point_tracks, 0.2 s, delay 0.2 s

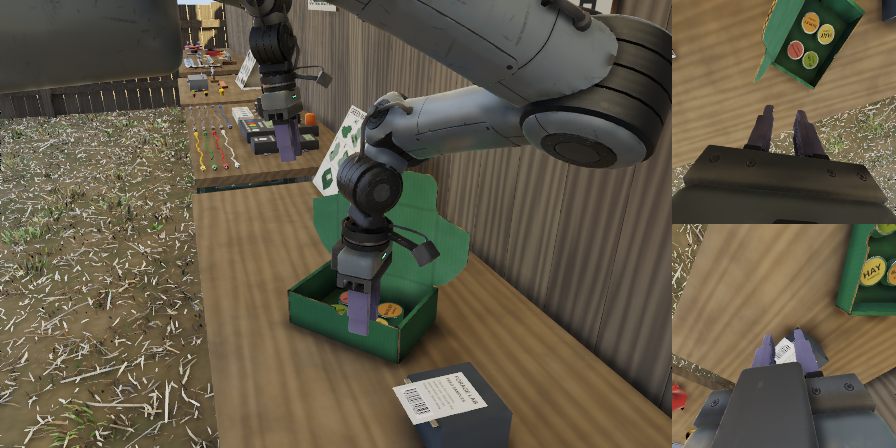R 40 137 756, -1 91 41, 38 -37 84, 30. L -90 -142 1034, 14 93 35, -23 37 -90, 30. Base. Camera 611, -2 -92 -40
0: (365.6, 243.1, 0.707)
1: (356.7, 326.3, 0.735)
2: (368.2, 308.3, 0.777)
10: (279.4, 90.3, 0.992)
11: (286.0, 154.9, 1.011)
12: (293.8, 148.5, 1.056)
base: (0.000, 0.000, 0.000)

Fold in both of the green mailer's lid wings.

0: (410.4, 203.0, 0.751)
1: (397.0, 282.2, 0.781)
2: (407.3, 267.7, 0.822)
10: (286.9, 101.0, 1.019)
11: (292.2, 163.7, 1.037)
12: (302.0, 157.4, 1.081)
